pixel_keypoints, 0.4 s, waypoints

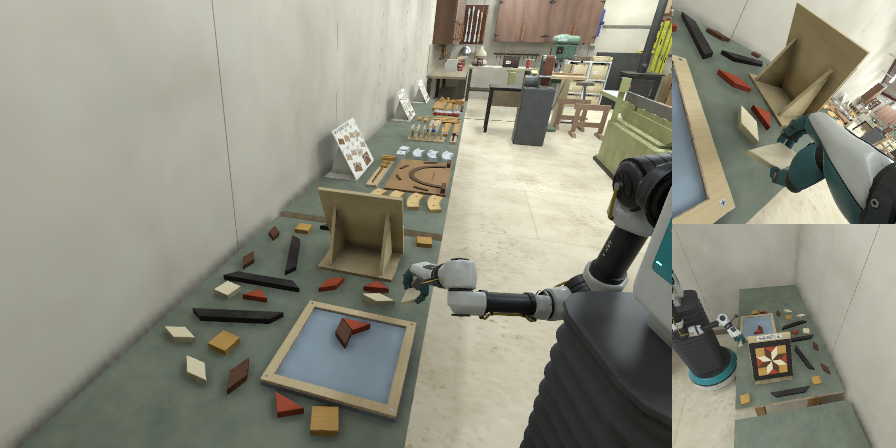R 224 198 1150, -12 74 66, -35 -66 67, 36, tips 15 21 124, 24 72 125, 6 72 125, -10 42 56, -22 42 51. Base. Camera 745, 1 -90 -43

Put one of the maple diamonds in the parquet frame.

R587559501580609505573592496t501513497i500494499m500493498r500499501l500500500 B576574537
